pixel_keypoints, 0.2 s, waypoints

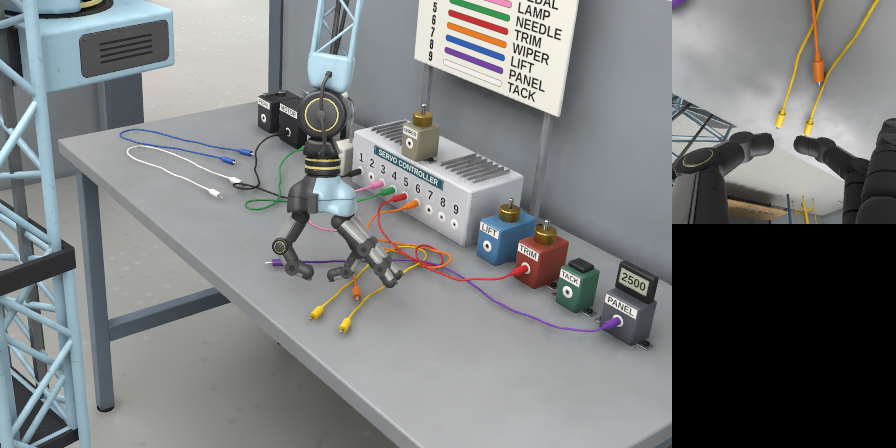R -26 91 1584, -2 98 18, 97 6 -24, 23, tips 0 -24 158, 30 124 158, 0 22 160, -30 124 157. Camera 866, 4 -89 -45

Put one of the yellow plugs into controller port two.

R486483503473586502494589503t500500499i500501499m500500500r500500501
